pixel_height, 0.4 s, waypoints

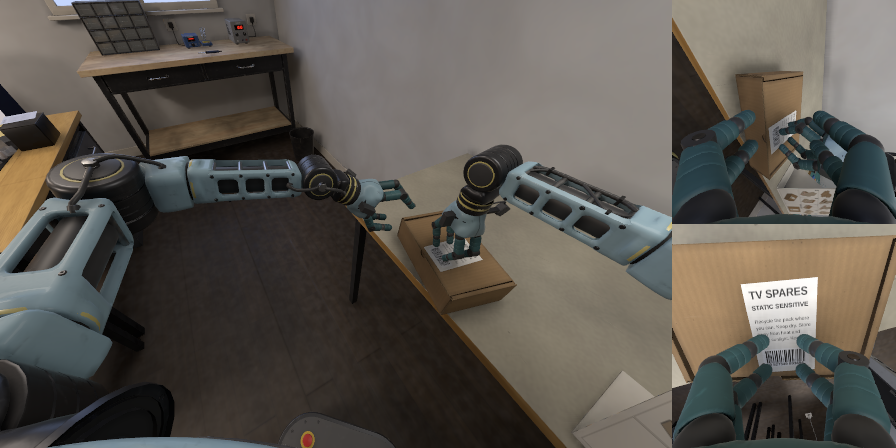R 268 451 352, 0 100 0, 20 0 -98, 27, tips 19 -23 131, 19 21 131, -19 21 131, -19 -21 131. L 140 389 415, 80 57 19, 56 -82 12, 59, tips 18 38 131, 19 -38 131, -19 -38 131, -19 38 131. Base. Camera 553, 0 72 69, 100 0 0

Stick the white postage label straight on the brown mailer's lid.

R442249098500500500504t500498500i500503500m500503500r500497500 L394210163500500500501t500500500i500499500m500500500r500501499 B500500500
